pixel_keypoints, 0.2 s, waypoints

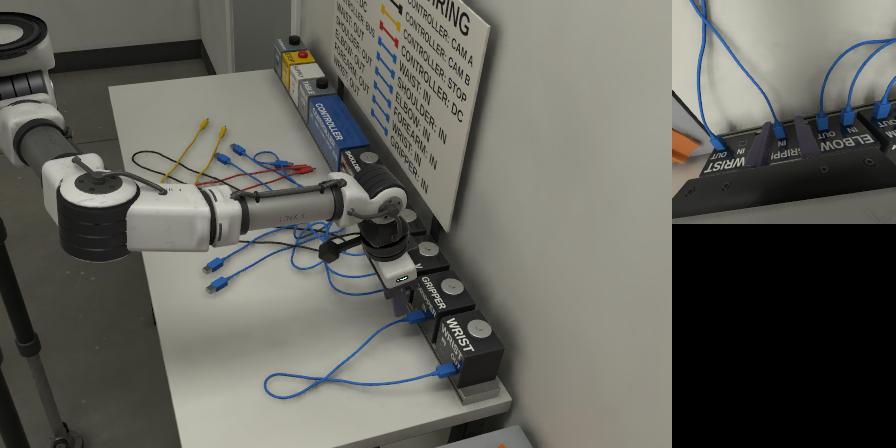R 93 119 1144, 16 71 68, -32 -62 72, 30. Base. Camera 1696, 6 -77 -64

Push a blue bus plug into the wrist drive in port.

R529500526543595524532564523 B500500500
